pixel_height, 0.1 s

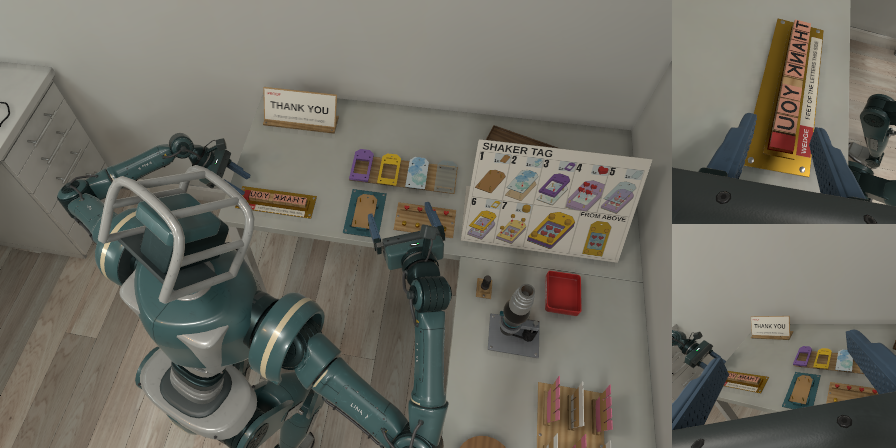R 76 1014 651, -20 20 96, 98 0 20, 110. L -351 1364 1000, 69 71 -14, -20 0 -98, 51. Base. Camera 1434, -5 85 53, 100 6 0

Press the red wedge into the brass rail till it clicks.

R399214419 L239166110500500500532
